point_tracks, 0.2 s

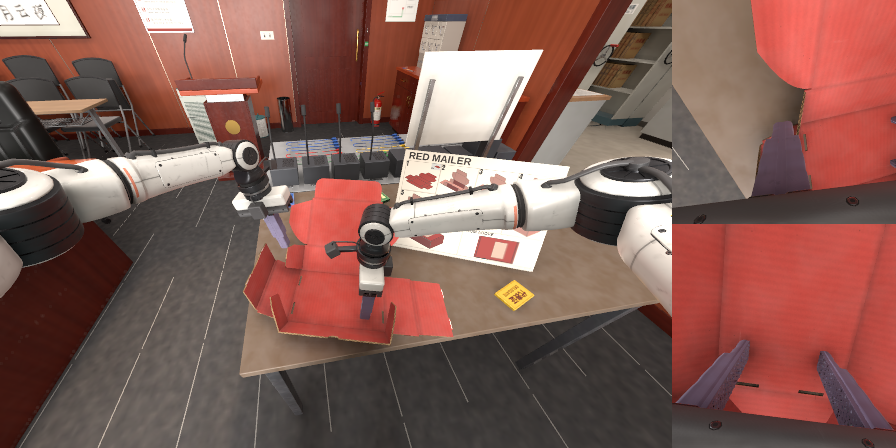R 76 192 583, 0 74 67, 10 -67 74, 81. L -144 51 626, 22 75 63, 97 -9 -22, 0. Base. Head -4 42. Camera 550, 0 -74 -67
0: (368.7, 269.2, 0.503)
1: (364.1, 315.8, 0.546)
2: (364.2, 280.2, 0.621)
10: (265.9, 207.5, 0.551)
11: (286.8, 241.1, 0.624)
12: (280.3, 241.6, 0.628)
base: (0.000, 0.000, 0.000)
head: (-0.071, 0.739)

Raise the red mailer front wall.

0: (368.6, 270.5, 0.506)
1: (364.0, 316.9, 0.549)
2: (364.1, 281.3, 0.624)
10: (269.4, 214.3, 0.566)
11: (289.2, 246.2, 0.640)
12: (282.7, 246.6, 0.644)
